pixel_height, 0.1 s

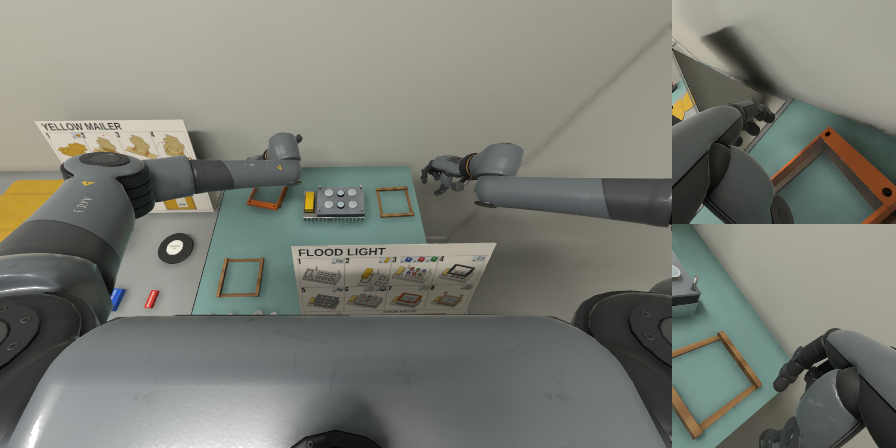R 302 562 438, 1 100 1, -41 0 91, 22, tips 17 20 123, 26 73 125, 6 44 75, -13 40 66. L -240 617 508, -6 100 2, 94 6 -33, 96, tips 17 36 107, 32 -130 107, 6 -131 108, -20 -130 104. Base. Head 0 62. Camera 689, 0 88 47, 100 0 0

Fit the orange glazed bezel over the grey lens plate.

R431184127500500500499t500500500i500501500m500500499r500501499 L267179066t500496503i499506506m500506506r501506505 B500500500 E500500
